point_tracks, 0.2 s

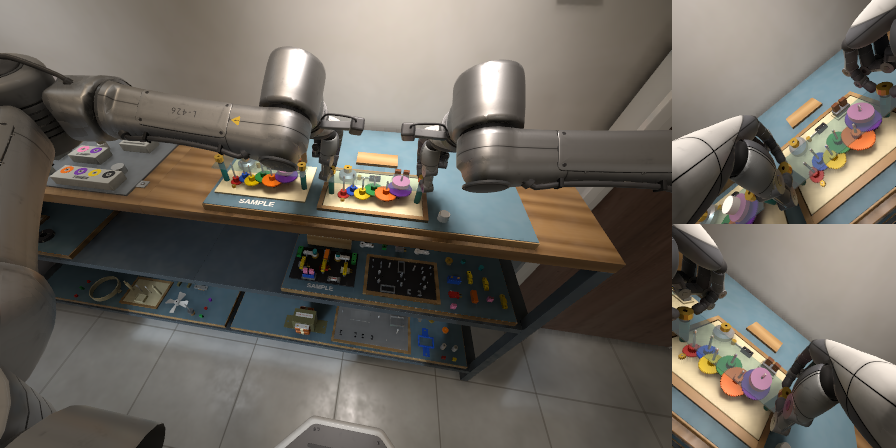R 174 -87 556, 0 68 74, 8 -73 68, 6, tips 17 35 122, 18 68 123, 7 47 71, -11 44 63. L -12 -110 576, 0 68 73, -25 71 -66, 5, tips 17 -36 122, 18 -69 123, 6 -47 80, -11 -44 71. Base. Camera 1296, 0 -68 -74
0: (437.4, 124.1, 0.468)
1: (421.7, 184.1, 0.548)
2: (420.0, 176.1, 0.565)
3: (0.017, 0.035, 0.122)
4: (0.018, 0.068, 0.123)
5: (0.007, 0.047, 0.071)
6: (-0.011, 0.044, 0.063)
10: (328.1, 114.6, 0.488)
11: (327.8, 173.9, 0.567)
12: (331.0, 166.7, 0.584)
13: (0.017, -0.036, 0.122)
14: (0.018, -0.069, 0.123)
15: (0.006, -0.047, 0.080)
16: (-0.011, -0.044, 0.071)
base: (0.000, 0.000, 0.000)

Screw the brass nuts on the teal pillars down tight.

0: (437.6, 124.3, 0.467)
1: (425.4, 184.7, 0.546)
2: (417.9, 176.0, 0.565)
3: (0.017, 0.031, 0.122)
4: (0.018, 0.070, 0.123)
10: (328.8, 114.8, 0.487)
11: (326.4, 172.8, 0.570)
12: (332.2, 168.2, 0.581)
13: (0.017, -0.044, 0.120)
14: (0.019, -0.061, 0.120)
15: (0.006, -0.047, 0.076)
16: (-0.011, -0.044, 0.068)
